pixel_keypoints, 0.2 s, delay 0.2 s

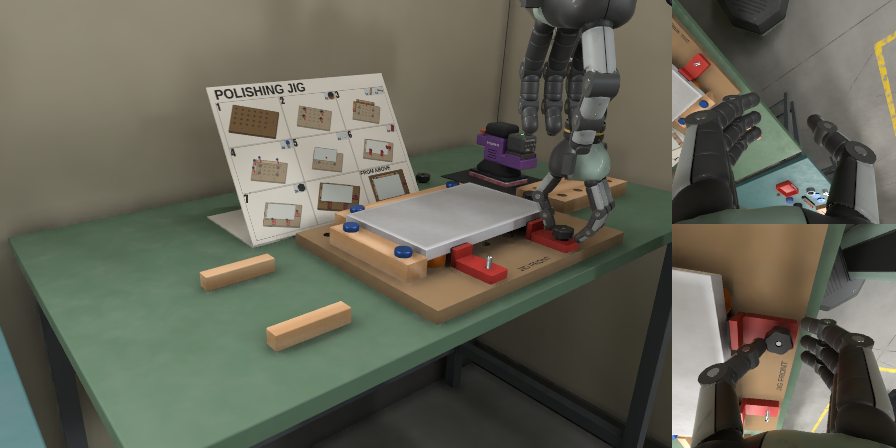R 389 3 957, -2 93 36, 77 24 -60, 39, tips 0 -29 145, 23 27 147, 0 27 147, -23 27 147. L 212 -90 521, -1 93 36, -3 36 -93, 54, tips 0 37 145, 23 -35 146, 0 -35 146, -23 -35 146. Base. Camera 405, 0 -93 -36

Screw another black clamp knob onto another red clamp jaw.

R741400501717499497743508505t500502500i500490500m500490500r500490500 L750143500745365496715340504t500501500i500499500m500500500r500500500 B500500500
